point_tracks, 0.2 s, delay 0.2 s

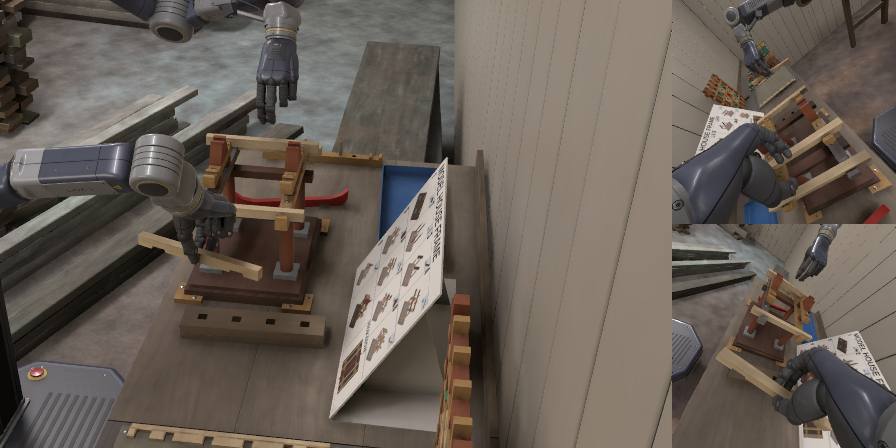R -211 43 1428, -4 85 53, 41 -47 78, 9, tips 15 35 124, 24 59 125, 6 59 125, -10 42 56, -22 42 51. L -128 -214 1781, -3 85 53, 8 -52 85, 28, tips 15 -26 124, 24 -68 126, 6 -68 125, -10 -40 66, -22 -39 59. Base. Camera 1026, 3 -85 -52
0: (194.8, 182.6, 1.364)
1: (193.1, 255.3, 1.416)
2: (203.1, 246.0, 1.439)
3: (0.015, 0.035, 0.124)
4: (0.024, 0.059, 0.125)
5: (0.006, 0.059, 0.125)
6: (-0.010, 0.042, 0.056)
7: (-0.022, 0.042, 0.051)
10: (268.1, 52.5, 1.718)
11: (270.2, 106.4, 1.802)
12: (266.9, 116.9, 1.761)
13: (0.015, -0.026, 0.124)
14: (0.024, -0.068, 0.126)
15: (0.006, -0.068, 0.125)
16: (-0.010, -0.040, 0.066)
17: (-0.022, -0.039, 0.059)
base: (0.000, 0.000, 0.000)

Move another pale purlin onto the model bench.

0: (183.0, 245.4, 1.368)
1: (182.5, 313.8, 1.423)
2: (190.7, 307.3, 1.438)
3: (0.016, 0.049, 0.119)
4: (0.023, 0.052, 0.123)
5: (0.006, 0.051, 0.122)
10: (260.4, 71.7, 1.692)
11: (263.4, 125.6, 1.775)
12: (258.9, 136.6, 1.734)
13: (0.015, -0.025, 0.124)
17: (-0.021, -0.039, 0.059)
